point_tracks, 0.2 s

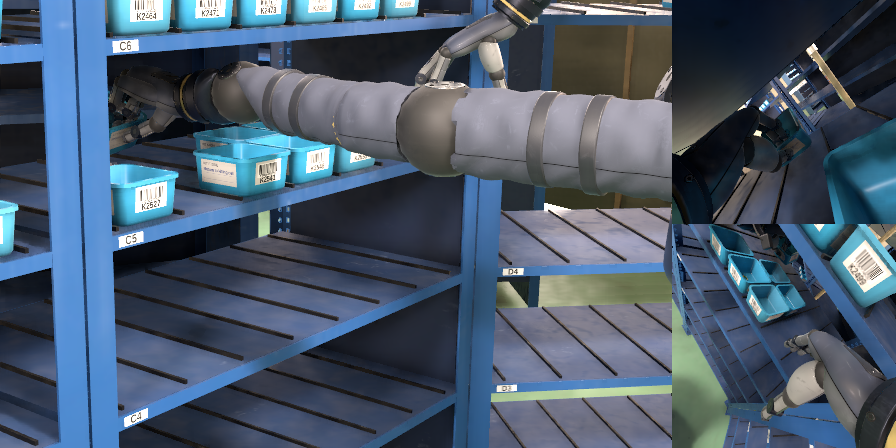R 180 -162 1564, -2 97 23, -99 -5 13, 96, tips 15 -12 123, 21 106 124, 4 106 125, -13 107 122, -28 104 102. L -274 -124 1469, -58 60 56, 58 78 -24, 0, tips 15 -40 124, 23 -55 124, 6 -52 125, -10 -42 56, -22 -41 51. Camera 1263, 2 -97 -24
0: (467.9, 20.1, 1.536)
1: (506.1, 108.7, 1.557)
2: (422.6, 105.9, 1.572)
3: (0.015, -0.012, 0.123)
4: (0.021, 0.106, 0.124)
5: (0.004, 0.106, 0.125)
6: (-0.013, 0.107, 0.122)
7: (-0.028, 0.104, 0.102)
10: (171.3, 67.2, 1.402)
11: (129.9, 134.6, 1.467)
12: (121.8, 123.0, 1.472)
13: (0.015, -0.040, 0.124)
14: (0.023, -0.055, 0.124)
15: (0.006, -0.052, 0.125)
16: (-0.010, -0.042, 0.056)
17: (-0.022, -0.041, 0.051)

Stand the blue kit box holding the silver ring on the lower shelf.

10: (172.2, 67.0, 1.392)
11: (131.1, 135.3, 1.457)
12: (122.8, 123.7, 1.462)
13: (0.016, -0.052, 0.119)
14: (0.022, -0.049, 0.122)
15: (0.006, -0.046, 0.122)
16: (-0.011, -0.043, 0.056)
